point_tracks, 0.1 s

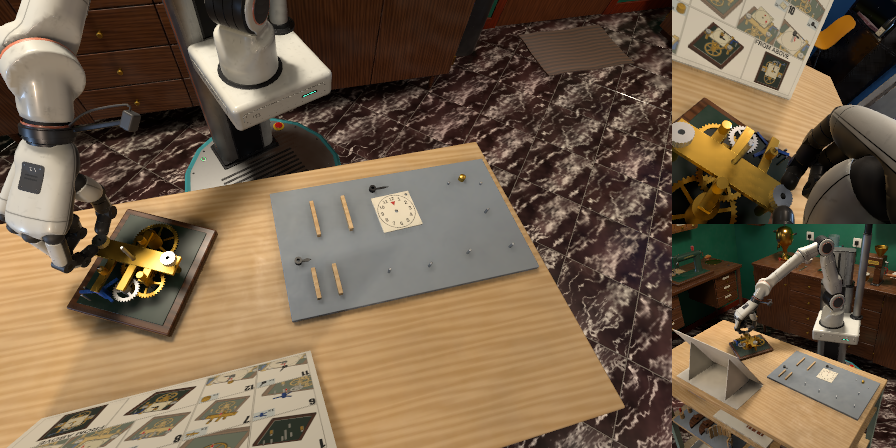R -413 34 640, -4 50 87, -24 84 -49, 8, tips 21 45 154, 26 85 156, 9 64 102, -14 59 90, -31 58 81. Base. Camera 661, 5 -49 -87
0: (55.7, 205.6, 0.536)
1: (102.7, 235.9, 0.647)
2: (93.8, 249.6, 0.633)
3: (0.021, 0.045, 0.154)
4: (0.026, 0.085, 0.156)
5: (0.009, 0.064, 0.102)
6: (-0.014, 0.059, 0.090)
7: (-0.031, 0.058, 0.081)
base: (0.000, 0.000, 0.000)

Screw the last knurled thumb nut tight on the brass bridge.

0: (57.3, 206.1, 0.537)
1: (104.7, 235.0, 0.649)
2: (94.3, 251.2, 0.633)
3: (0.023, 0.041, 0.154)
4: (0.025, 0.089, 0.156)
5: (0.009, 0.064, 0.101)
6: (-0.014, 0.059, 0.091)
7: (-0.030, 0.058, 0.080)
